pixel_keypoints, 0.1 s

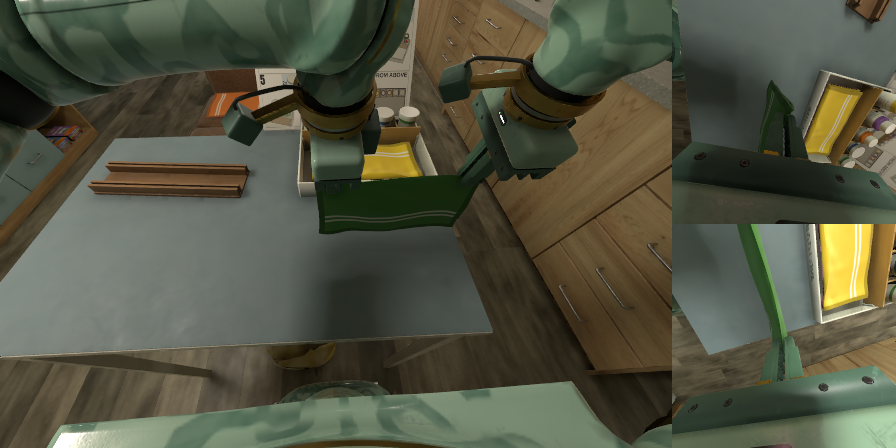R 193 -71 344, -2 37 93, -6 -93 37, 5. L -3 -60 337, -2 36 93, -7 -93 36, 4. Base. Head -4 55. Camera 412, 0 -57 -82

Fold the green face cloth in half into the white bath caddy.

R689295521627410523624392516 L495308519494402514495420522 E501500
